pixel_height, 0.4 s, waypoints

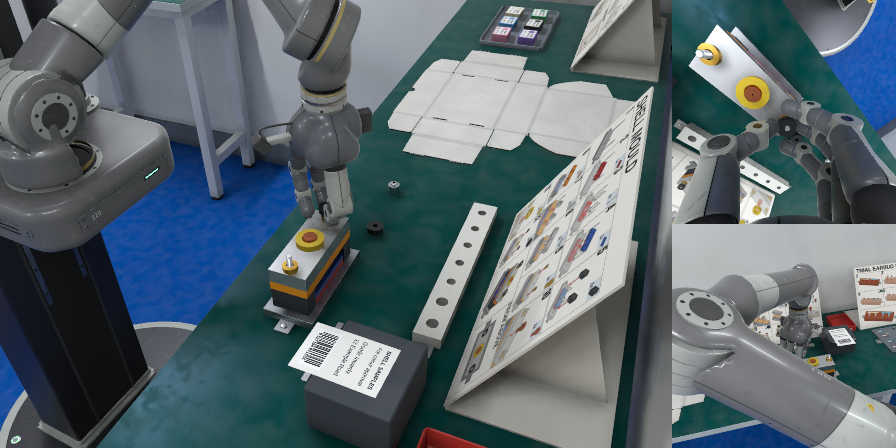R -37 558 762, -2 100 8, -32 -8 95, 21, tips 0 -19 174, 30 4 172, 0 25 178, -30 5 171. Camera 670, -3 61 79, 100 5 0

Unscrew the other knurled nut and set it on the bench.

R326201114500391500485t500516494i500506503m500484495r500506503
